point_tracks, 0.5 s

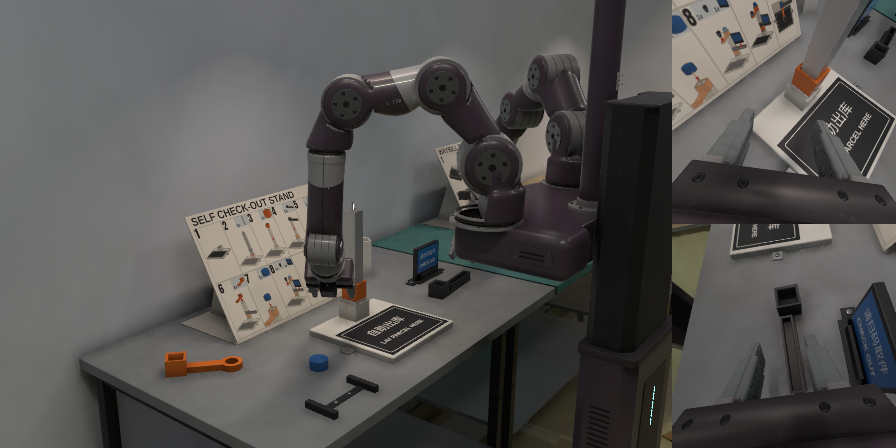R 332 81 1882, -39 84 -37, -83 -14 55, 48. L -6 141 1534, 8 44 90, 100 2 -9, 67. Base. Camera 676, -1 -96 -27
0: (476.4, 215.7, 1.927)
1: (474.0, 256.2, 1.863)
2: (450.1, 252.0, 1.900)
10: (327.5, 267.7, 1.426)
11: (352.7, 289.5, 1.530)
12: (312.1, 288.5, 1.538)
base: (0.000, 0.000, 0.000)

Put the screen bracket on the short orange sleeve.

0: (474.7, 219.0, 1.930)
1: (472.4, 259.6, 1.867)
2: (448.5, 255.4, 1.904)
